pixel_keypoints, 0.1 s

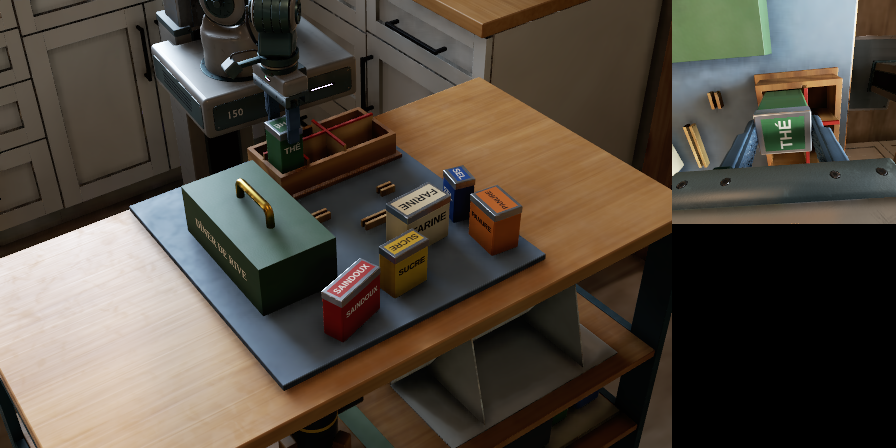R -92 -169 1680, 3 80 60, -55 -49 67, 54. Base. Camera 1015, -3 -80 -60

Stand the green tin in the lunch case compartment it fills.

R444287510457387512440364507 B500500500
